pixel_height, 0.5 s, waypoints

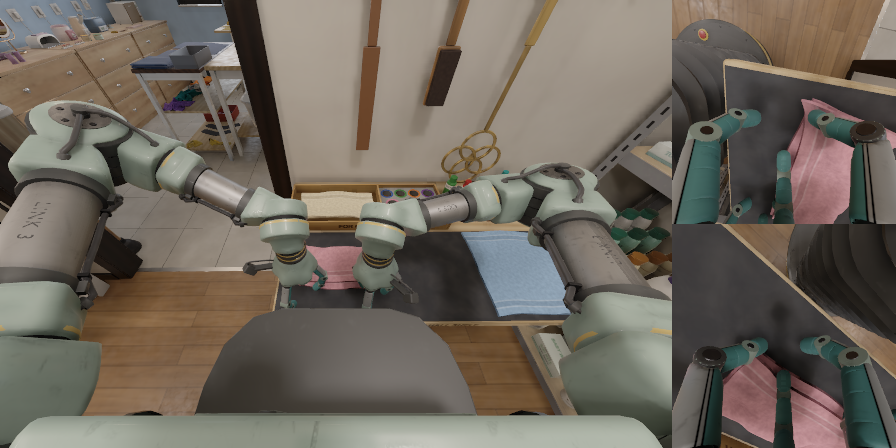R 87 521 235, 5 100 -4, -99 4 -16, 43, tips 0 -30 146, 26 15 147, -26 15 147. L -88 518 243, 0 100 -3, -65 2 76, 60, tips 0 39 146, 33 -19 147, -32 -19 147. Base. Head 0 49. Camera 541, 0 75 66, 100 0 0

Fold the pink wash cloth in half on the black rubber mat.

R371289030499500500507t500500500i500500500m493510503 L299285035500500500501t500500501i500500500m500500500 B500500500
